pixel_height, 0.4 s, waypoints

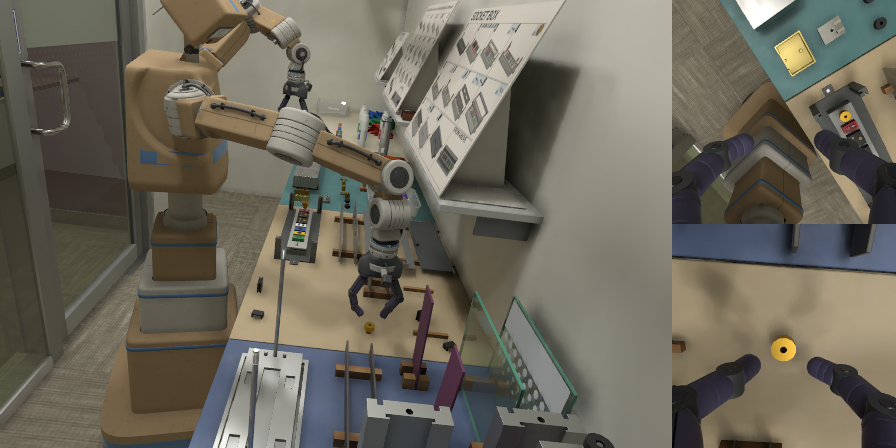R 150 570 841, 0 100 0, -100 0 -1, 35, tips 0 -26 146, 0 25 146. L -110 344 1584, 0 100 0, 86 0 -51, 45, tips 0 31 146, 0 -31 146. Base. Camera 627, 5 40 91, 99 -12 0

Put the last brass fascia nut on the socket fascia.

R369323022499501500500t500500500i500500500 L291124283500500500499t500500500i500500500
